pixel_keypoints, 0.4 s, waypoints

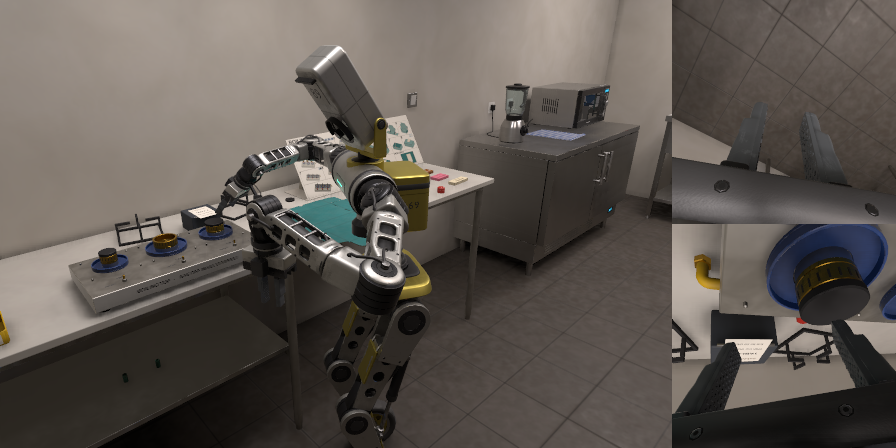R -397 -61 1665, -58 65 49, -33 36 -87, 80. L -142 168 1038, 3 93 37, 88 16 -45, 30. Base. Camera 702, -3 -93 -37

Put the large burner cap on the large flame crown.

R425416560427450559409460568 L432538500
